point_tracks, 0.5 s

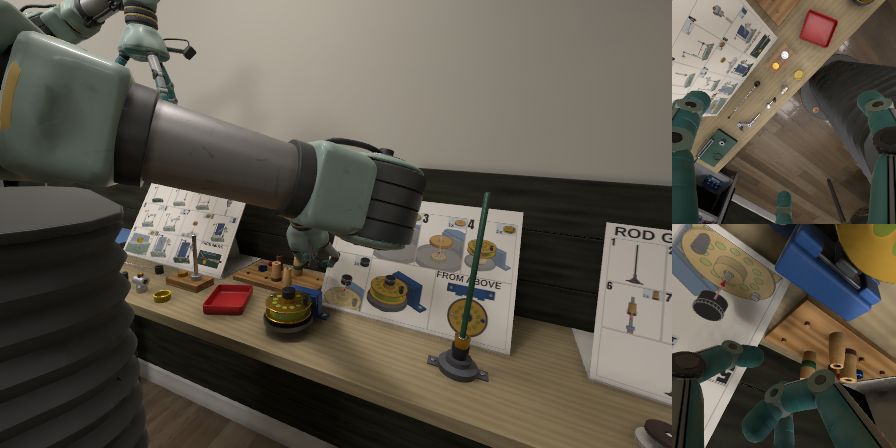R -56 95 744, 7 67 74, -95 -18 26, 38, tips 0 -29 138, -18 -10 95, -26 15 147. L -421 -273 672, -5 97 24, 76 20 -62, 142, tips 0 82 147, 71 -41 147, -71 -41 147. Base. Camera 378, 5 -97 -24
0: (305.6, 229.5, 0.655)
1: (323.2, 263.6, 0.736)
2: (301.7, 258.6, 0.751)
3: (0.000, -0.029, 0.138)
4: (-0.018, -0.010, 0.095)
5: (-0.026, 0.015, 0.147)
10: (142.6, 42.0, 0.643)
11: (162.6, 99.3, 0.622)
12: (135.4, 103.4, 0.722)
13: (0.000, 0.082, 0.147)
14: (0.071, -0.041, 0.147)
15: (-0.071, -0.041, 0.147)
base: (0.000, 0.000, 0.000)

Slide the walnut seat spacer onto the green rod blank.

0: (269.9, 214.5, 0.751)
1: (291.6, 245.6, 0.831)
2: (274.0, 240.6, 0.851)
10: (142.5, 42.2, 0.643)
11: (162.4, 99.4, 0.622)
12: (135.3, 103.5, 0.722)
